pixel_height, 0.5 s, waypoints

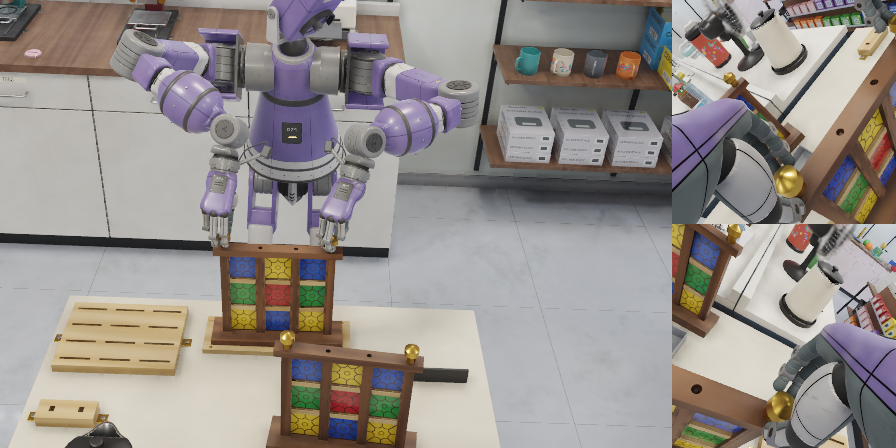R -190 1071 1444, 0 100 0, -19 0 -98, 31, tips 15 24 124, 23 70 125, 6 70 125, -10 41 66. L 41 1071 1445, 0 100 0, 43 0 90, 31, tips 15 -24 124, 23 -70 126, 6 -70 126, -10 -40 66. Base. Camera 1367, 3 58 81, 100 -5 0

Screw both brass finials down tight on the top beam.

R223235296500403500500t500500500i500501500m500500500r500500500 L332239295500401501501t500500501i500500500m500500500r500500500 B500500500
